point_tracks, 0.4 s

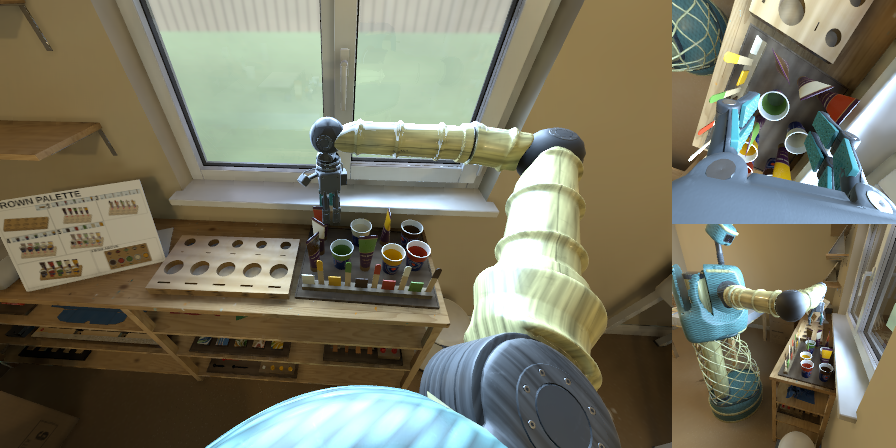R -20 -43 778, 0 74 67, -15 -66 73, 71. Base. Head -37 42. Camera 741, 0 -74 -67
0: (327.6, 174.5, 0.698)
1: (330.6, 218.6, 0.745)
2: (326.6, 199.8, 0.812)
base: (0.000, 0.000, 0.000)
head: (-0.639, 0.732)

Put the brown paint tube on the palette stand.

0: (320.3, 177.5, 0.691)
1: (325.3, 216.4, 0.756)
2: (318.7, 207.3, 0.788)
